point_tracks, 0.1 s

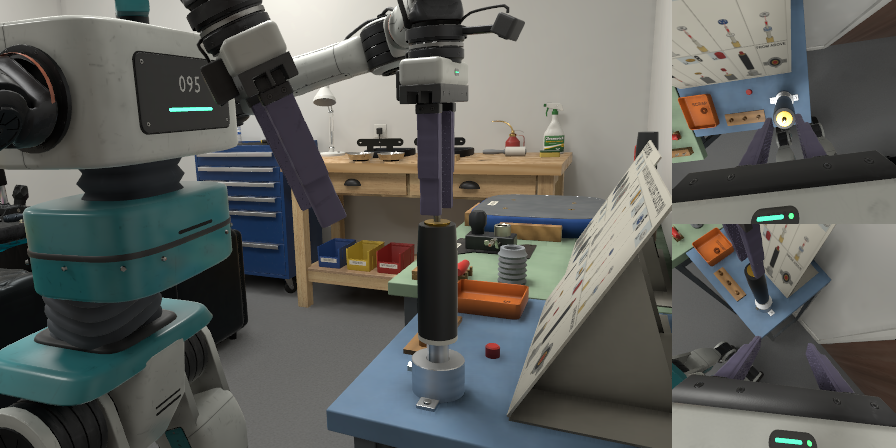R -18 -21 540, 41 87 28, 25 19 -95, 84. L 124 -27 674, 4 98 20, -44 20 -88, 41. Base. Camera 1167, -4 -98 -20
0: (262.2, 86.6, 0.506)
1: (305.6, 194.2, 0.590)
2: (329.3, 210.3, 0.490)
10: (435.4, 100.2, 0.650)
11: (428.8, 204.8, 0.647)
12: (442.7, 196.6, 0.701)
base: (0.000, 0.000, 0.000)

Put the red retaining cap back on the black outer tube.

0: (262.0, 86.4, 0.506)
1: (305.5, 194.0, 0.590)
2: (329.1, 210.0, 0.490)
10: (442.8, 81.9, 0.656)
11: (436.7, 185.3, 0.655)
12: (449.2, 178.9, 0.705)
